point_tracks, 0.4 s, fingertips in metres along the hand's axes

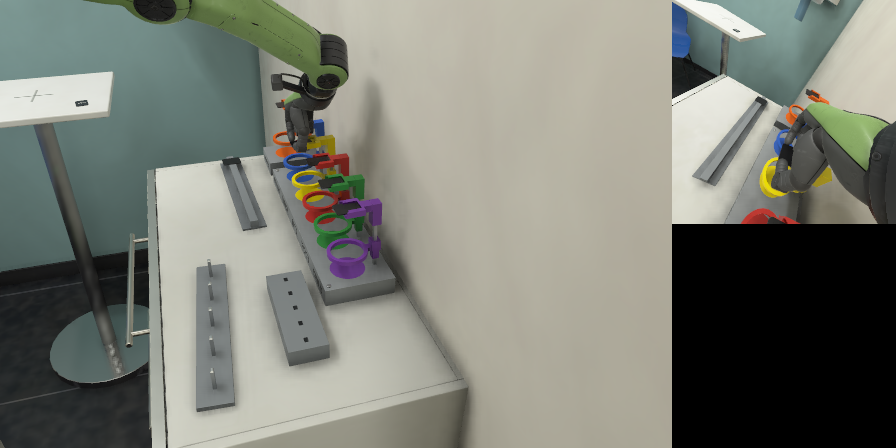R -80 -149 1080, -12 85 51, -28 -52 81, 15, tips 16 25 108, 17 67 109, 7 44 74, -10 40 66. Base. Camera 602, 0 -84 -54
0: (298.9, 85.3, 1.019)
1: (295.7, 149.6, 1.066)
2: (291.7, 142.3, 1.094)
3 thumb: (0.016, 0.025, 0.108)
4 index: (0.017, 0.067, 0.109)
5 middle: (0.007, 0.044, 0.074)
6 ring: (-0.010, 0.040, 0.066)
base: (0.000, 0.000, 0.000)

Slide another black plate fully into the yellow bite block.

0: (300.3, 83.2, 1.018)
1: (296.3, 146.1, 1.071)
2: (294.1, 141.8, 1.087)
3 thumb: (0.017, 0.030, 0.105)
4 index: (0.018, 0.062, 0.107)
5 middle: (0.007, 0.044, 0.071)
6 ring: (-0.010, 0.040, 0.063)
